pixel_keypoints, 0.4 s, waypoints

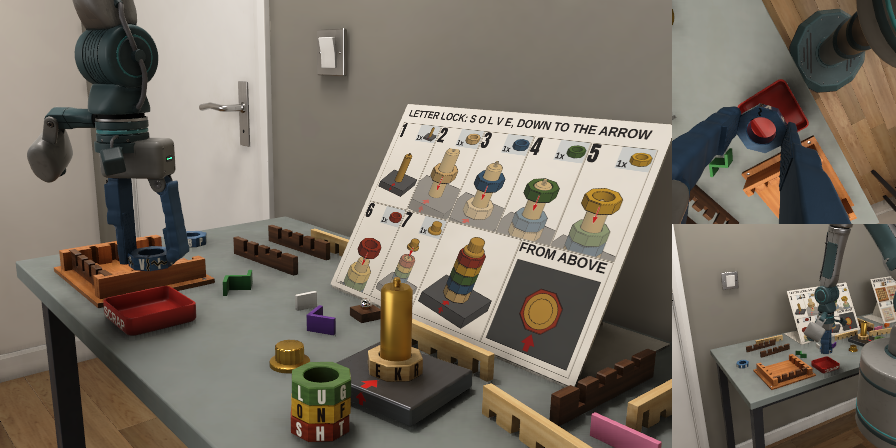R -265 37 902, 1 97 23, -98 -4 18, 53. Base. Camera 340, 0 -97 -24

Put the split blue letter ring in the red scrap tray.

R281421516311556519265554513 B500500500
